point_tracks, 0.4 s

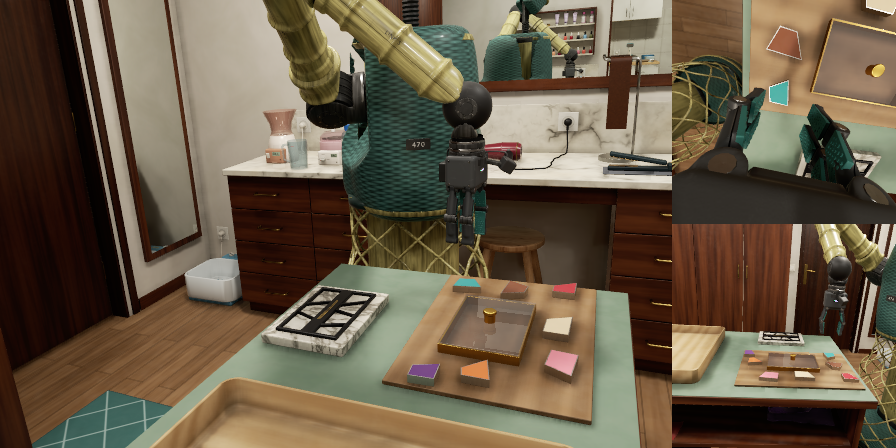R 248 12 1048, 6 96 29, -54 27 -79, 57. Base. Camera 464, -7 -95 -29
0: (465.9, 166.8, 1.014)
1: (472.5, 223.5, 1.079)
2: (458.1, 235.0, 1.018)
base: (0.000, 0.000, 0.000)

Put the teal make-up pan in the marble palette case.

0: (467.4, 193.3, 1.037)
1: (468.7, 246.7, 1.107)
2: (465.8, 260.5, 1.036)
